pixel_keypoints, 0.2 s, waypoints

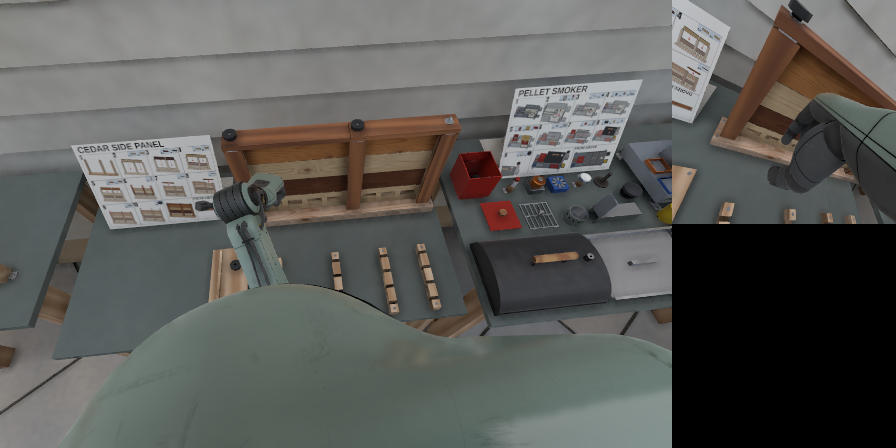R -190 -44 888, -1 46 89, 18 -87 46, 25, tips 19 25 149, 19 87 150, 8 52 89, -13 48 80. Base. Head -24 60. Camera 1688, 0 -50 -87

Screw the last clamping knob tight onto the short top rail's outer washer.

R410458532419501530421484526t500500500i500500500m500500500r500500500 B500500500
